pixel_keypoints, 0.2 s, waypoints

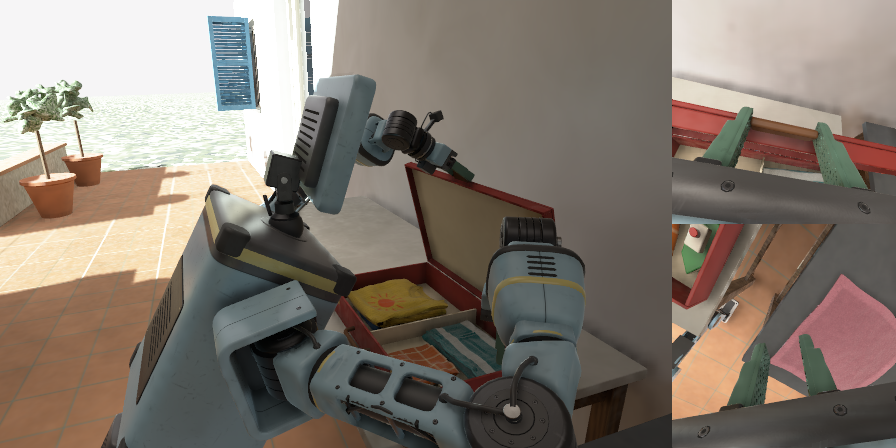R 293 221 707, 4 95 31, 92 9 -39, 30. L 313 -128 1080, 80 42 42, 33 28 -90, 60. Base. Camera 1480, -3 -95 -31

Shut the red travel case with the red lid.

R683601500 L581392495623431499606423493 B500500500
